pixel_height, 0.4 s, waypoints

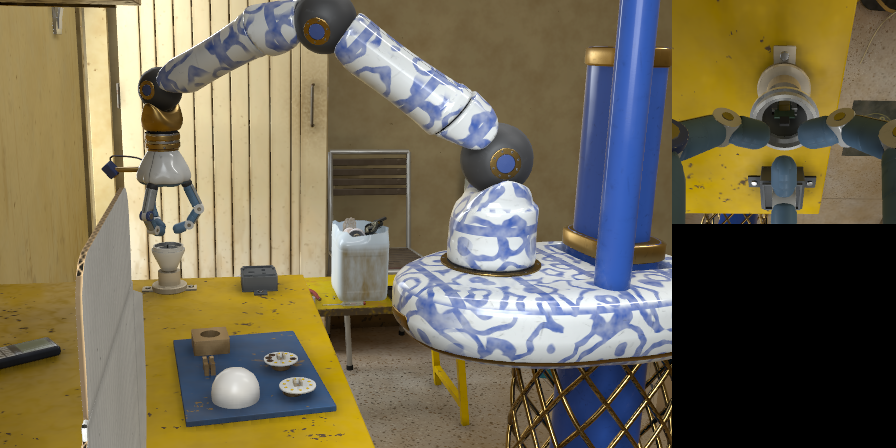R -295 328 1329, 0 100 1, 34 -1 94, 22, tips 0 -19 132, 17 10 133, -17 10 133. Base. Camera 433, 0 23 97, 100 -1 0

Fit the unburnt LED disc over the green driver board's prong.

R179230126505451524501i500500500m500500500 B500500500
